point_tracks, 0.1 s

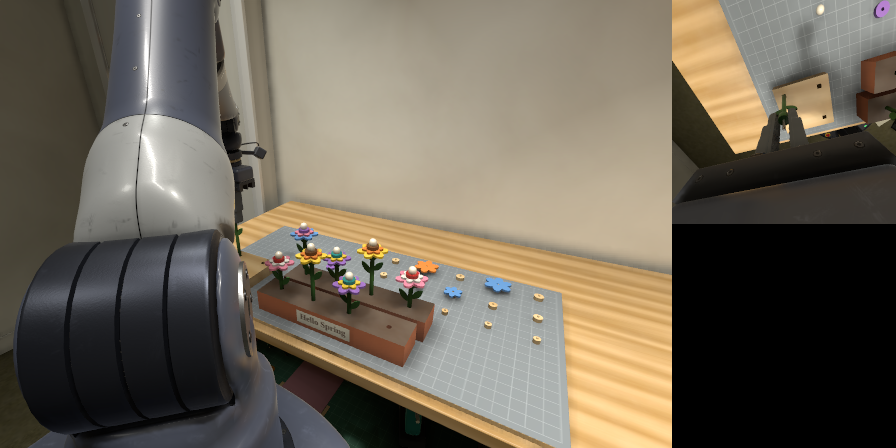R -237 -18 773, 1 92 39, 86 19 -47, 15. Base. Camera 421, -1 -92 -39
0: (226.0, 164.7, 0.725)
1: (228.1, 214.1, 0.781)
2: (238.8, 216.8, 0.764)
base: (0.000, 0.000, 0.000)

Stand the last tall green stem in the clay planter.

0: (225.3, 149.7, 0.710)
1: (228.3, 201.5, 0.764)
2: (237.5, 203.5, 0.750)
